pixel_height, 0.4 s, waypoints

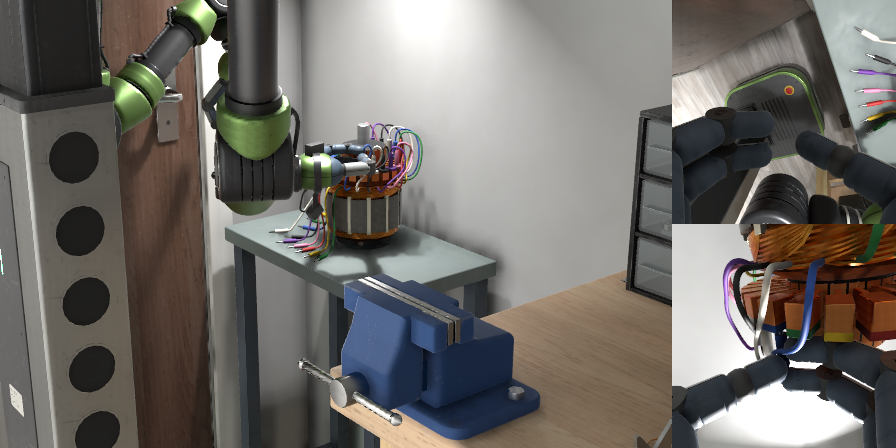R 44 498 1847, 71 -1 70, -70 0 71, 0, tips 0 -7 127, 12 9 131, -12 5 131. L -179 463 1876, -19 98 -4, 97 19 13, 13, tips 0 16 130, 12 -14 131, -12 -14 131. Base. Camera 672, 0 32 95, 100 1 0

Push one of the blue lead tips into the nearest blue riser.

R363163162499500500500t500521482i500481486m500481486 L233133209500500500501t500500500i500500500m500500500 B500500500
